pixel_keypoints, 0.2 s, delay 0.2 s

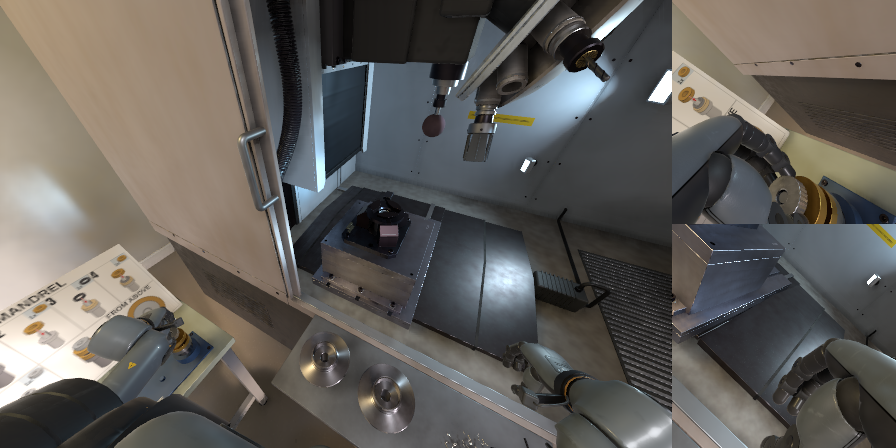R 383 325 479, 1 76 65, 34 -61 71, 30, tips 17 23 124, 26 70 125, 6 70 124, -15 71 121. L -477 316 647, 0 77 63, 55 53 -64, 31, tips 18 -22 123, 26 -69 125, 6 -70 125, -14 -42 56. Base. Head 20 40. Camera 795, 0 -77 -64

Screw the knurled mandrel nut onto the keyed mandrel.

R710691501680743501674706501t500501500i500500500m500500500r500500500 L312629498330671504338652496t501485497i500506499m500507498r500500500 E499500
